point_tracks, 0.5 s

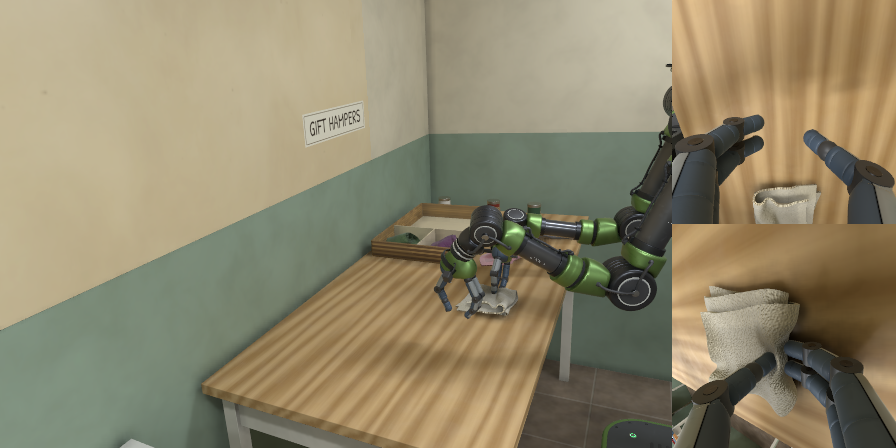R 481 196 1603, -22 96 -16, 51 25 82, 7, tips 0 -16 146, 12 9 147, -12 7 148. L 306 209 1327, 8 95 29, -79 -11 60, 39, tips 0 28 145, 12 -28 147, -12 -27 146. Base. Camera 1500, -8 -95 -29
0: (501.6, 249.3, 1.622)
1: (493.8, 287.4, 1.592)
2: (496.1, 288.7, 1.614)
3: (0.000, -0.016, 0.146)
4: (0.012, 0.009, 0.147)
5: (-0.012, 0.007, 0.148)
10: (457.2, 262.2, 1.292)
11: (447.1, 304.7, 1.345)
12: (469.1, 309.6, 1.309)
13: (0.000, 0.028, 0.145)
14: (0.012, -0.028, 0.147)
15: (-0.012, -0.027, 0.146)
base: (0.000, 0.000, 0.000)

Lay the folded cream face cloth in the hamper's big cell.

0: (501.6, 246.8, 1.617)
1: (494.0, 285.1, 1.590)
2: (495.8, 286.1, 1.607)
3: (0.000, 0.003, 0.137)
4: (0.012, -0.006, 0.140)
5: (-0.012, -0.008, 0.140)
10: (457.2, 262.2, 1.292)
11: (447.2, 304.7, 1.344)
12: (469.1, 309.6, 1.309)
